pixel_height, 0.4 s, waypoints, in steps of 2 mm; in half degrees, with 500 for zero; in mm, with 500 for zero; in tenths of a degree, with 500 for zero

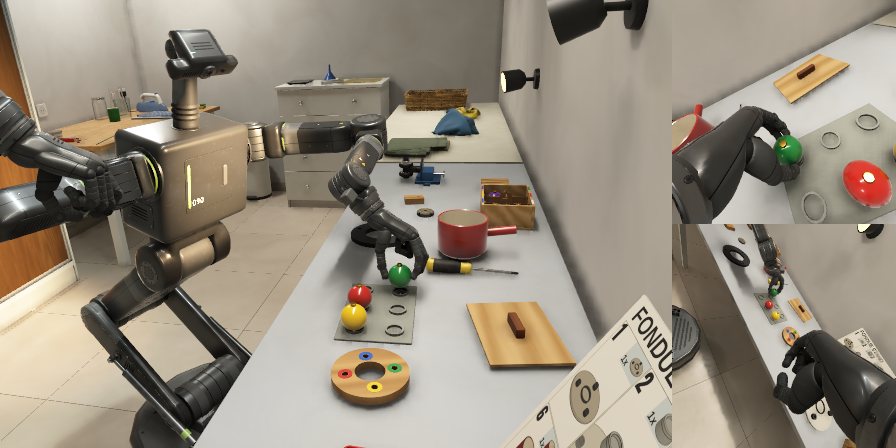R -359 233 667, 0 100 0, 93 0 37, 1, tips 18 34 107, 19 59 108, 7 43 74, -10 40 66, -22 39 60. L 110 485 968, 0 96 -26, -98 6 21, 45, tips 15 -15 125, 24 -74 125, 6 -74 125, -10 -42 56, -22 -42 51. Base. Camera 1316, -2 35 93, 100 5 0

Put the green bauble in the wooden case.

R088223541500500500501t500500500i500499500m499500499r500500500l500500500 L400274413492500500485t501490499i499504499m500505499r500500500l500500500 B500500500
